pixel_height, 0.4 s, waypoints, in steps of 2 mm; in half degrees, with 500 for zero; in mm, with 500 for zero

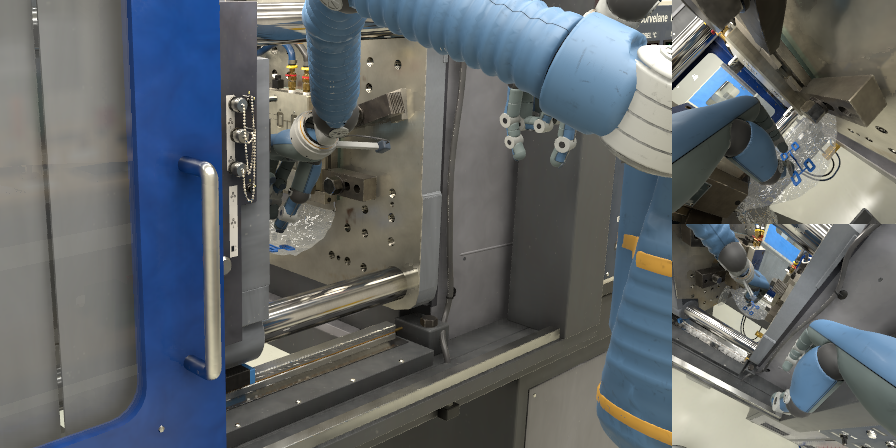R 371 313 1648, 0 100 0, -69 0 73, 33, tips 26 34 198, 27 116 199, 11 70 120, -18 65 107. L -109 476 1784, -27 95 15, 43 26 -87, 8, tips 27 -51 198, 29 -99 199, 11 -70 119, -18 -65 106. Camera 1651, 0 27 96, 100 -2 0

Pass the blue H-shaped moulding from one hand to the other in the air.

R538150669500500500500t499500500i500500500m500500500r500500500 L266223574501500502492t501488497i501511497m500501494r500500494
